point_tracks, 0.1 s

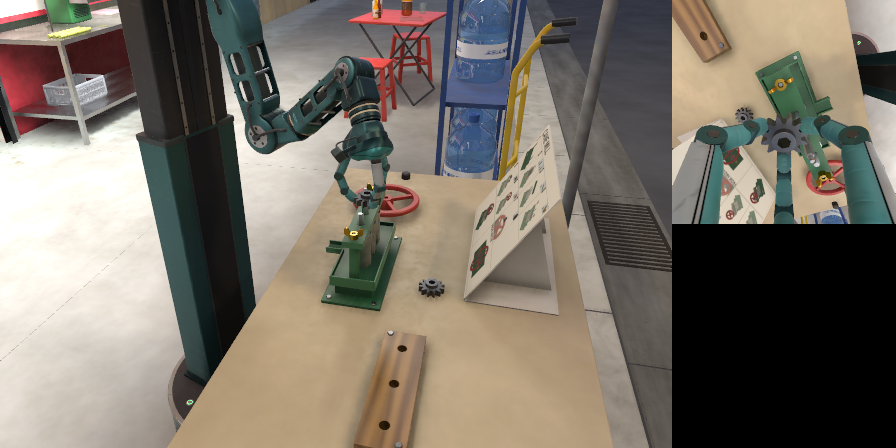R 64 -58 1102, 2 87 49, -35 -45 82, 43, tips 0 -29 152, 26 15 152, -26 15 151. Base. Camera 719, -2 -87 -49
0: (366.6, 139.5, 1.043)
1: (372.5, 201.1, 1.076)
2: (360.4, 188.6, 1.127)
3: (0.000, -0.029, 0.152)
4: (0.026, 0.015, 0.152)
5: (-0.026, 0.015, 0.151)
base: (0.000, 0.000, 0.000)

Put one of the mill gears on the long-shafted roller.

0: (365.8, 123.7, 1.057)
1: (370.6, 183.5, 1.097)
2: (360.6, 174.8, 1.135)
3: (0.000, -0.017, 0.147)
4: (0.009, 0.011, 0.146)
5: (-0.009, 0.008, 0.145)
base: (0.000, 0.000, 0.001)
